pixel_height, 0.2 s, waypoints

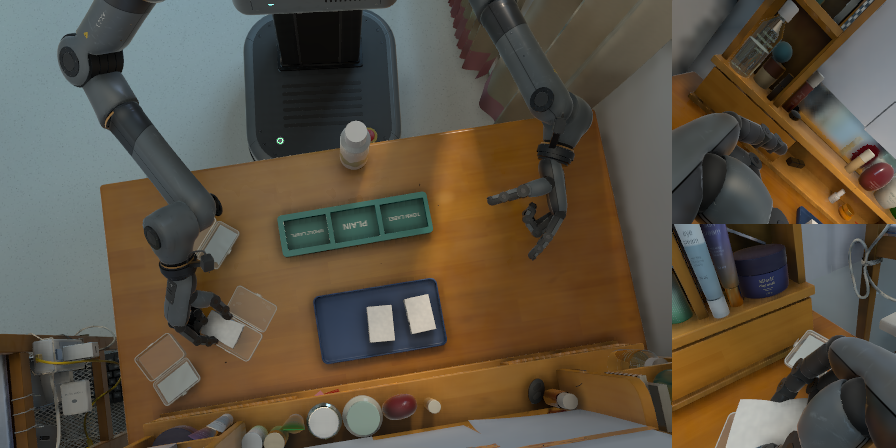R -219 1379 29, 59 73 -35, -59 9 -80, 18, tips 17 21 123, 25 68 125, 6 44 74, -13 40 66. L 315 1315 204, -80 18 -57, -59 -8 80, 71, tips 17 13 122, 29 -105 124, 6 -44 75, -13 -40 67. Base. Camera 1449, 0 99 16, 100 0 0

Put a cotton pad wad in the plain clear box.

R231333040500502500499t500501500i500500500m500500499r500500499 L513226134500500500501t500500500i500499500m500500500r500499500 B500500500
